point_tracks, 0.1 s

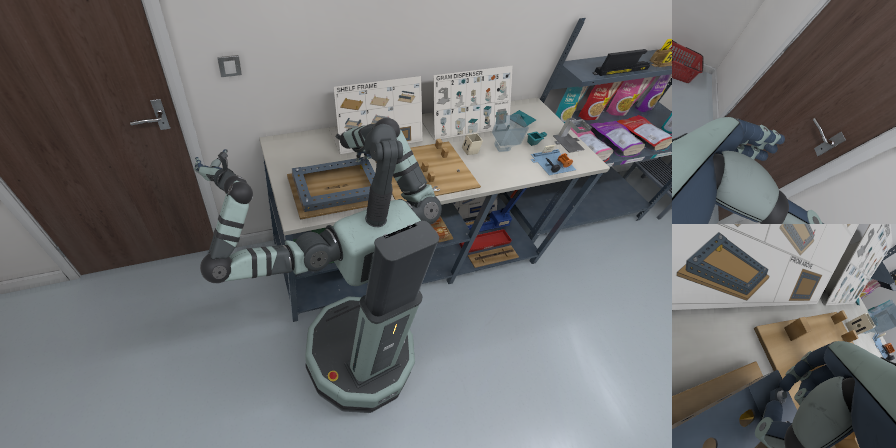R 124 -282 1791, -5 65 76, 80 -44 42, 7, tips 16 25 90, 15 53 93, 5 37 59, -8 34 53. L -408 -221 1328, -9 -74 67, 95 -27 -17, 81, tips 13 10 103, 18 -89 104, 3 -89 105, -11 -90 102. Base. Camera 2081, 4 -64 -77
0: (365.9, 137.2, 1.699)
1: (360.7, 160.3, 1.785)
2: (365.4, 157.9, 1.797)
3: (0.016, 0.025, 0.090)
4: (0.015, 0.053, 0.093)
5: (0.005, 0.037, 0.059)
6: (-0.008, 0.034, 0.053)
10: (205.8, 180.0, 1.248)
11: (224.2, 150.9, 1.320)
12: (196.6, 159.9, 1.337)
13: (0.013, 0.010, 0.103)
14: (0.018, -0.089, 0.104)
15: (0.003, -0.089, 0.105)
16: (-0.011, -0.090, 0.102)
base: (0.000, 0.000, 0.000)

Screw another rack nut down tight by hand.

0: (366.0, 137.1, 1.699)
1: (360.9, 160.1, 1.785)
2: (365.4, 157.9, 1.796)
3: (0.007, 0.026, 0.090)
4: (0.023, 0.051, 0.092)
5: (0.005, 0.037, 0.058)
10: (205.8, 180.0, 1.248)
11: (224.2, 150.9, 1.320)
12: (196.6, 159.9, 1.336)
